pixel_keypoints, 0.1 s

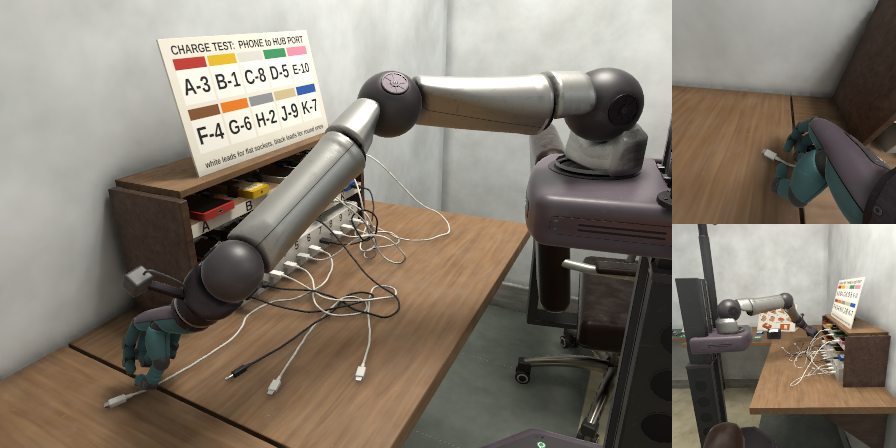R -281 221 697, -33 94 3, -65 -25 72, 9, tips 18 30 106, 18 64 108, 7 44 74, -10 40 66, -21 39 59. Base. Camera 479, -5 -93 -37

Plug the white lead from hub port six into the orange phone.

R328615505304743502296726506m500500500r500501500l500500500
